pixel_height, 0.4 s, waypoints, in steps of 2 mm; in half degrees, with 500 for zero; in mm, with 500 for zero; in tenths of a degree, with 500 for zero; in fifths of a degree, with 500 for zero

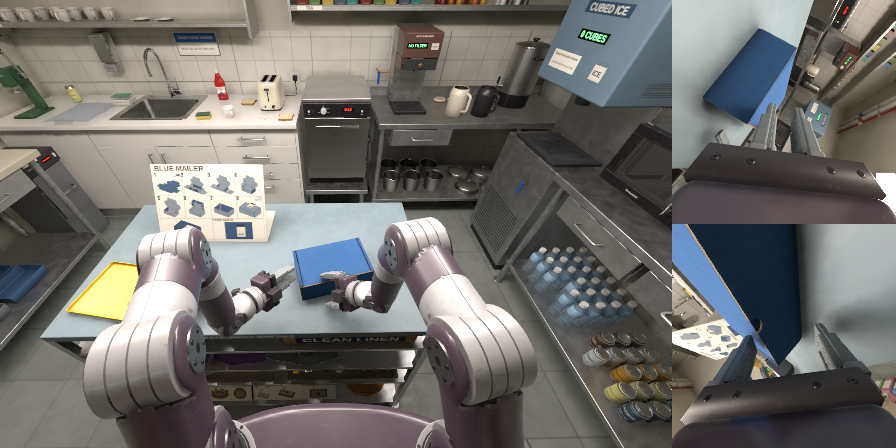R -24 725 464, -61 62 49, 19 71 -67, 82. L -141 664 480, 55 28 79, -6 -93 37, 24. Base. Head 0 43. Camera 1666, 0 69 73, 100 0 0

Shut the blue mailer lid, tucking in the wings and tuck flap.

R327289468500500500499 L288273501500500500500 B500500500
